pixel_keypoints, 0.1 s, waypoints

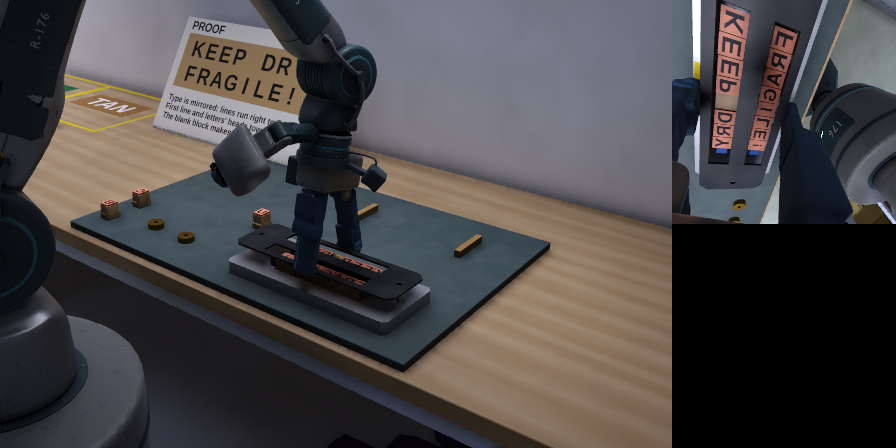R -37 51 999, -15 96 25, -60 11 -79, 81. Base. Camera 523, 1 -91 -41

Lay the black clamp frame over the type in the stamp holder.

R484424500492549497448566505 B501499500
